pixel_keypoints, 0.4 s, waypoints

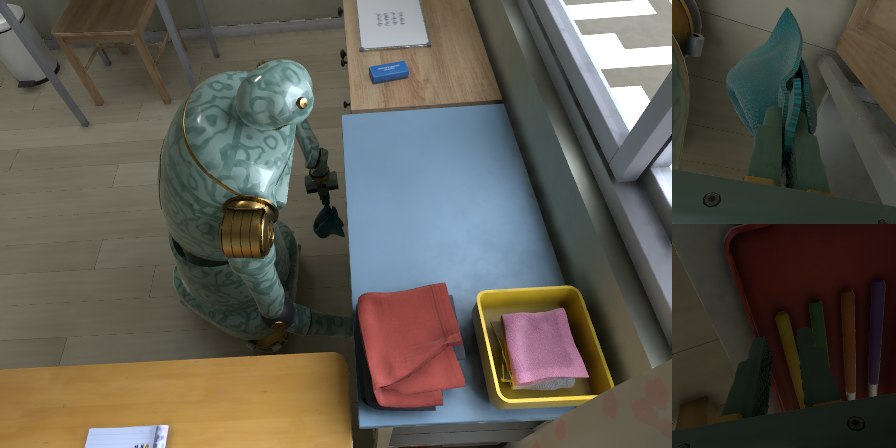R 152 442 1495, 30 63 71, 96 -20 -22, 21. L -37 -84 1654, 13 62 77, 99 -15 -5, 5. Base. Camera 1695, -6 -55 -83

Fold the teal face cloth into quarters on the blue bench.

R532674499535700499547697499 L484429500491463500486465500 B500500500
